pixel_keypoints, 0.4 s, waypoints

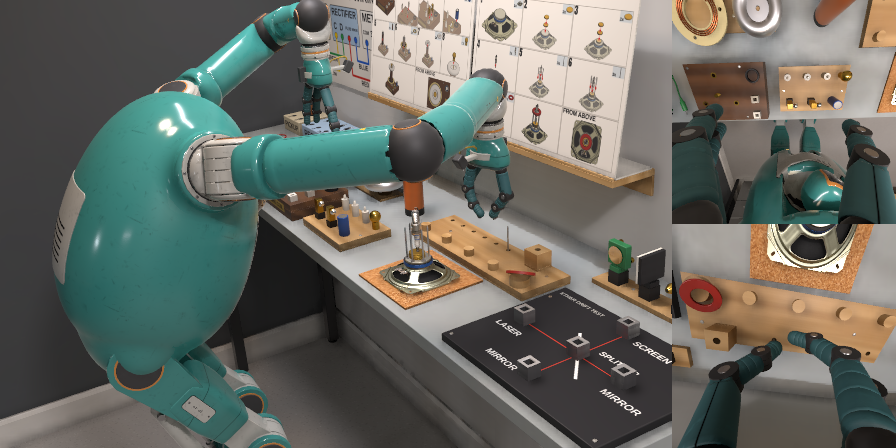R 291 -27 1529, 10 92 39, -62 -25 74, 24, tips 0 -11 145, 12 12 146, -12 49 146. L -28 -217 1756, 10 92 39, 37 33 -87, 126, tips 0 75 145, 12 -74 147, -12 -74 147. Base. Camera 1527, -10 -92 -39

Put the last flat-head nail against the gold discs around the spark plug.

R670403509679497506662485511t500500500i500500500m500500500 L481270500
